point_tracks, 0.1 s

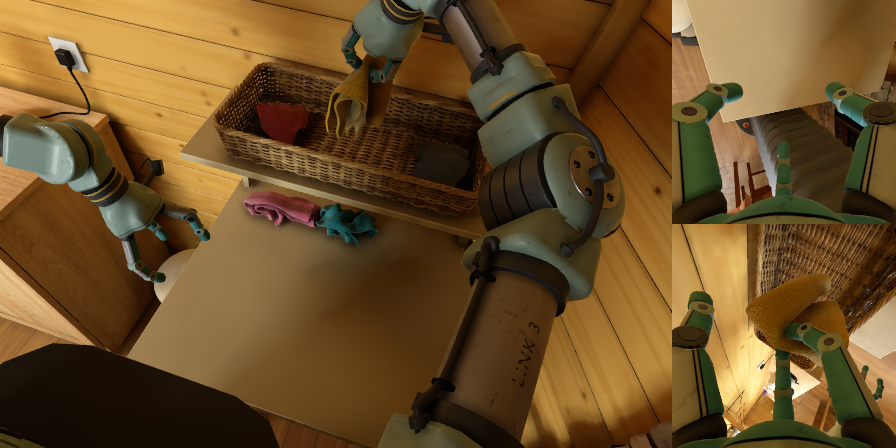R 50 -258 635, -21 10 97, -54 82 -20, 59, tips 0 -88 145, 12 4 148, -12 5 149. L -291 43 712, 34 60 72, 91 -40 -9, 100, tips 0 58 147, 50 -29 146, -50 -29 146. Base. Camera 874, 7 -61 -79
0: (392.0, 17.0, 0.518)
1: (378.6, 44.6, 0.643)
2: (352.8, 80.9, 0.627)
3: (0.000, -0.088, 0.145)
4: (0.012, 0.004, 0.148)
5: (-0.012, 0.005, 0.149)
10: (125.8, 204.2, 0.626)
11: (202.9, 233.4, 0.707)
12: (145.0, 259.7, 0.718)
13: (0.000, 0.058, 0.147)
14: (0.050, -0.029, 0.146)
15: (-0.050, -0.029, 0.146)
base: (0.000, 0.000, 0.000)

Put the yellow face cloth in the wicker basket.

0: (383.3, 23.5, 0.493)
1: (371.7, 57.8, 0.617)
2: (347.1, 86.5, 0.603)
3: (0.000, -0.087, 0.145)
4: (0.007, 0.004, 0.147)
5: (-0.008, 0.004, 0.147)
10: (127.9, 199.8, 0.636)
11: (205.6, 228.4, 0.711)
12: (149.2, 261.8, 0.716)
